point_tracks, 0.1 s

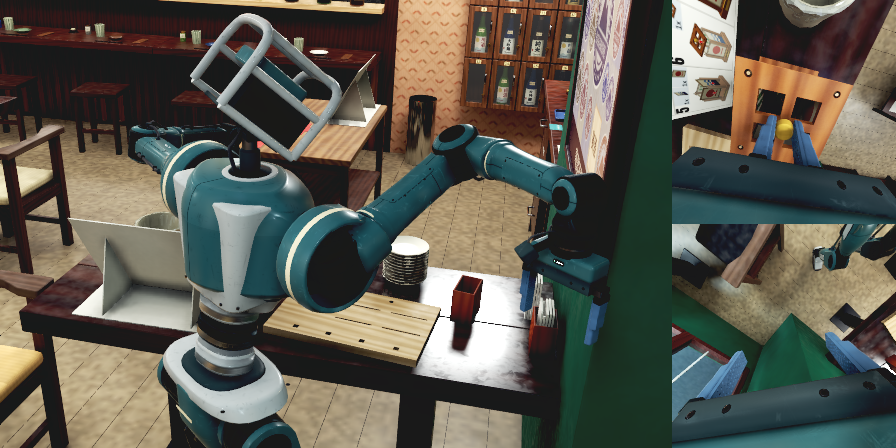R 346 148 1143, -2 91 41, -63 -34 70, 110. L -301 -57 2111, -2 91 42, 22 -41 89, 23. Base. Camera 1800, 3 -91 -41
0: (568.8, 249.1, 1.093)
1: (593.2, 336.4, 1.097)
2: (523.3, 300.7, 1.189)
10: (229.1, 164.3, 2.060)
11: (233.1, 200.6, 2.129)
12: (228.1, 206.3, 2.092)
base: (0.000, 0.000, 0.000)

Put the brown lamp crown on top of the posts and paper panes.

0: (568.9, 249.2, 1.093)
1: (593.3, 336.5, 1.097)
2: (523.3, 300.8, 1.189)
10: (229.4, 166.0, 2.061)
11: (232.1, 203.7, 2.121)
12: (229.8, 206.4, 2.103)
